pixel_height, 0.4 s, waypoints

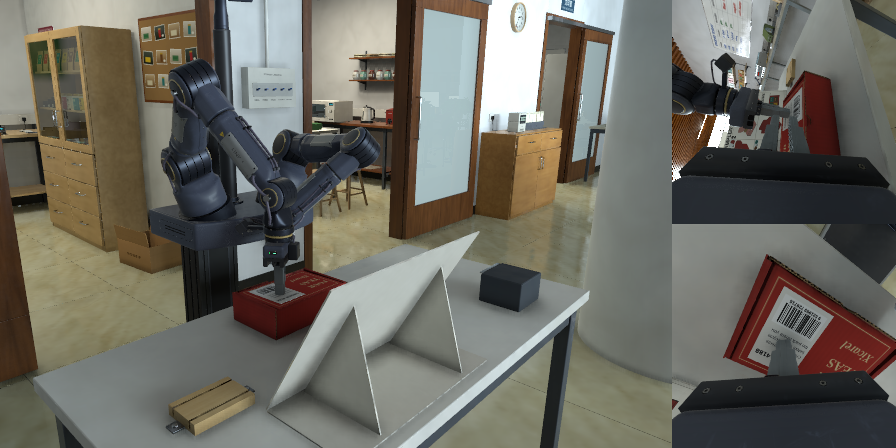R -126 456 1111, 0 100 0, 13 0 99, 0. L -163 419 1241, -1 18 -98, -19 97 17, 13. Base. Camera 538, 0 26 97, 100 -1 0

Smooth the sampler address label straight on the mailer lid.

R278286086500500500501 L270255118 B500500500
